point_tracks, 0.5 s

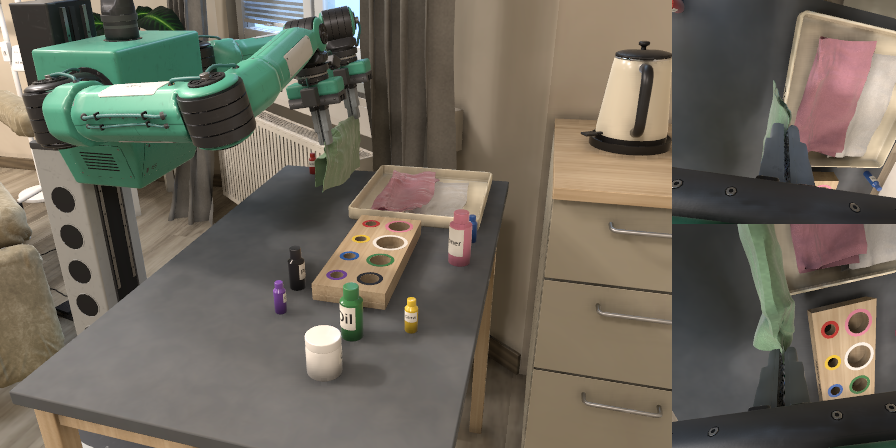R -22 -180 1286, 19 92 35, 93 -5 -37, 3. L 43 -264 1466, 19 92 35, 93 -5 -37, 2. Base. Camera 1355, -4 -91 -41
0: (312.8, 80.5, 1.244)
1: (319.4, 138.1, 1.290)
2: (329.5, 136.9, 1.282)
10: (343.3, 62.3, 1.424)
11: (357.2, 112.2, 1.461)
12: (348.4, 113.4, 1.470)
base: (0.000, 0.000, 0.000)

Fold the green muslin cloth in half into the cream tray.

0: (342.7, 77.8, 1.267)
1: (351.9, 134.3, 1.311)
2: (362.7, 132.1, 1.301)
10: (369.2, 59.9, 1.448)
11: (385.3, 108.2, 1.483)
12: (376.5, 110.0, 1.492)
